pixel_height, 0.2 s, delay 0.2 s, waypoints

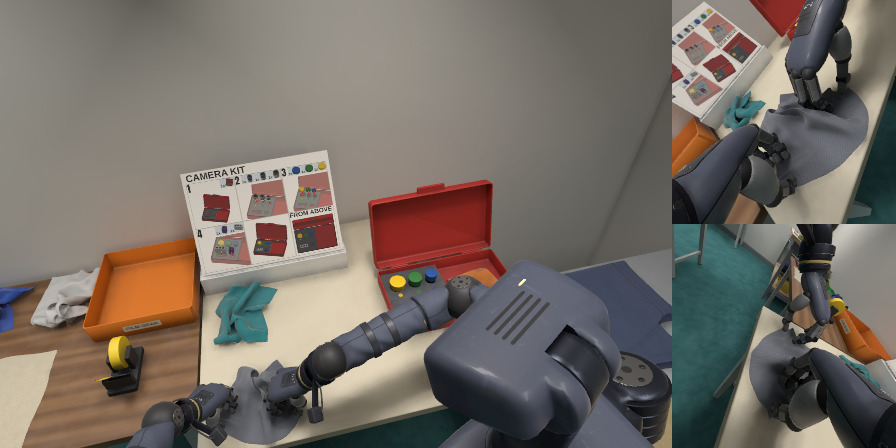R -177 961 482, -3 100 0, -100 -3 9, 24, tips 15 28 124, 21 67 125, 4 67 125, -12 63 121, -28 65 109. L -321 962 470, 1 100 3, -34 3 -94, 24, tips 15 -30 123, 21 -68 125, 4 -70 125, -13 -70 122, -27 -72 109. Base. Camera 977, -4 64 76, 100 7 0

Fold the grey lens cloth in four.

R287410011500501500501t500499500i500500500m500501500r500501500l500501500 L225417010499499499492t501495499i500505498m500503499r500506500l500506500 B500500500
